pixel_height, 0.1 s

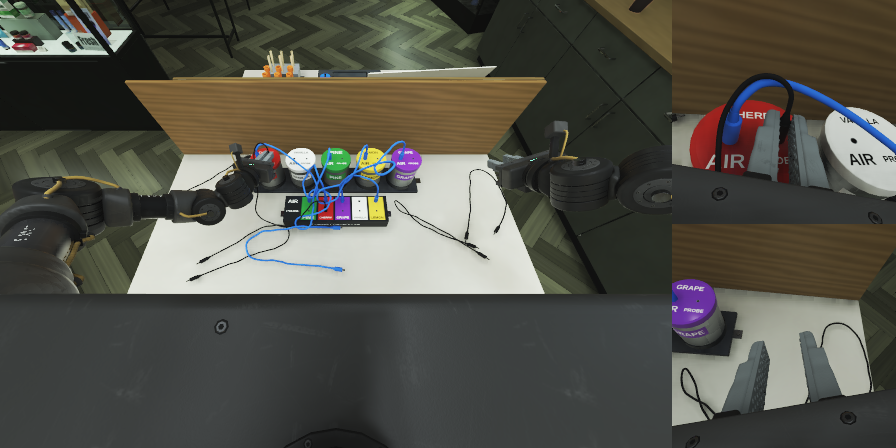R 419 437 403, 0 60 80, 95 -26 19, 28. L -226 558 543, 21 32 93, 98 -1 -22, 9. Base. Head 0 63. Camera 706, 0 89 46, 100 0 0

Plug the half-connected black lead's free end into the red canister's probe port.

R499161269 L267154147501500500491 B500500500
